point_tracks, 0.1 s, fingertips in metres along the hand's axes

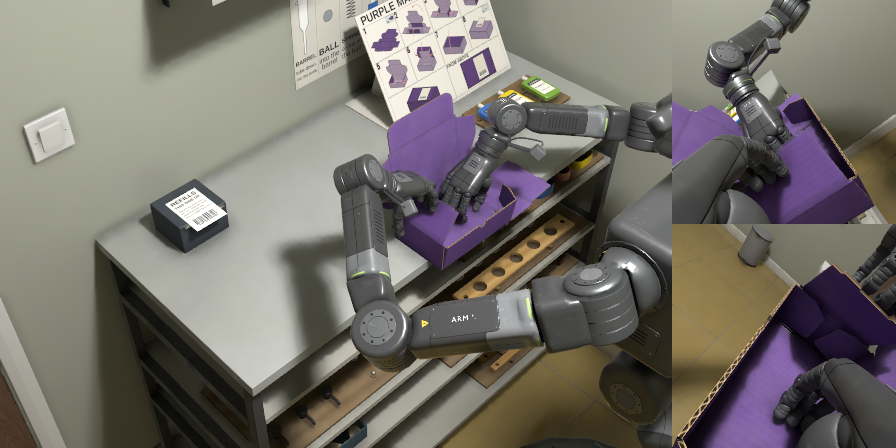R 286 -26 1857, 0 71 70, -74 47 -48, 28, tips 15 25 124, 21 67 124, 4 69 125, -12 70 122, -27 72 109. L 156 -11 1701, 15 64 75, -72 59 -36, 73, tips 15 -3 124, 21 -90 126, 4 -93 125, -13 -91 122, -27 -92 108. Base. Camera 2177, -3 -73 -68
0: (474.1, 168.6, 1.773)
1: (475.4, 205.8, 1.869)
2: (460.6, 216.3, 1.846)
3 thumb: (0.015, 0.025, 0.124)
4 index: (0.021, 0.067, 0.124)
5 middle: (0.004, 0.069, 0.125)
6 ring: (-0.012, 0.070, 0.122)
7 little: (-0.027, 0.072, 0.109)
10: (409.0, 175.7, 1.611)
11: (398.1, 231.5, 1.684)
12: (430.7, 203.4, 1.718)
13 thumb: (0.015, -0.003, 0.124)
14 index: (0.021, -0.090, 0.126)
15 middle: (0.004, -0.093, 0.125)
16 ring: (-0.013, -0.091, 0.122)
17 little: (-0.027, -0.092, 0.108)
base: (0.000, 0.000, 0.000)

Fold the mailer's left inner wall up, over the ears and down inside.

0: (474.2, 173.9, 1.783)
1: (473.0, 212.9, 1.874)
2: (463.0, 219.9, 1.858)
3 thumb: (0.015, 0.029, 0.124)
5 middle: (0.004, 0.068, 0.125)
6 ring: (-0.013, 0.071, 0.122)
7 little: (-0.027, 0.073, 0.109)
10: (416.5, 174.1, 1.627)
11: (403.1, 230.7, 1.696)
12: (435.1, 203.9, 1.734)
13 thumb: (0.015, -0.004, 0.124)
14 index: (0.021, -0.091, 0.126)
15 middle: (0.004, -0.094, 0.125)
16 ring: (-0.013, -0.090, 0.122)
17 little: (-0.027, -0.090, 0.108)
